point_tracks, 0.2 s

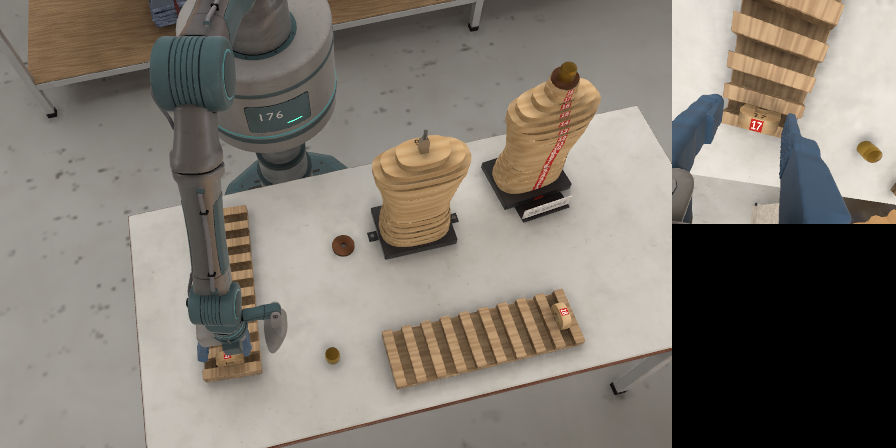R -188 250 1260, 5 47 88, 99 -16 3, 70. Base. Camera 1283, -5 -48 -88
0: (229.9, 327.3, 1.155)
1: (219.5, 350.2, 1.259)
2: (263.9, 343.0, 1.262)
base: (0.000, 0.000, 0.000)

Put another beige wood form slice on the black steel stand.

0: (230.8, 330.5, 1.170)
1: (220.4, 353.0, 1.274)
2: (264.2, 345.9, 1.277)
